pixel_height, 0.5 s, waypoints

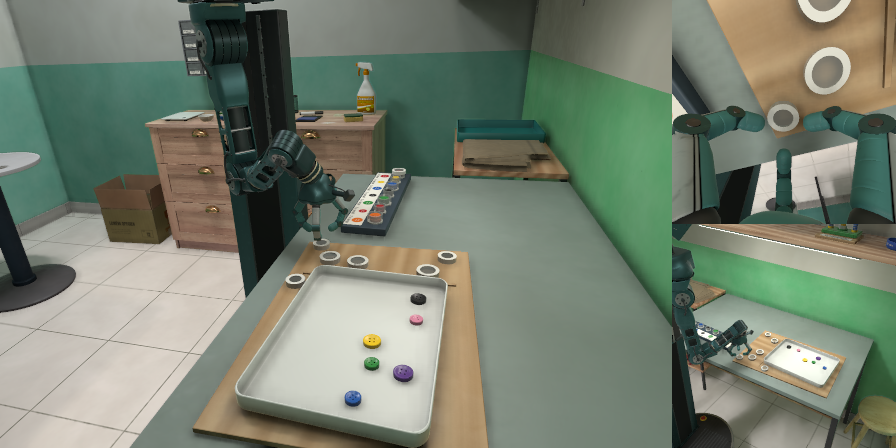R -60 464 983, 0 100 1, -89 0 -45, 48, tips 0 -32 136, 28 16 137, -27 16 136. Base. Camera 509, -2 41 91, 100 4 0

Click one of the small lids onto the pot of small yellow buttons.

R321243017499501501501t500500500i500500500m500500500
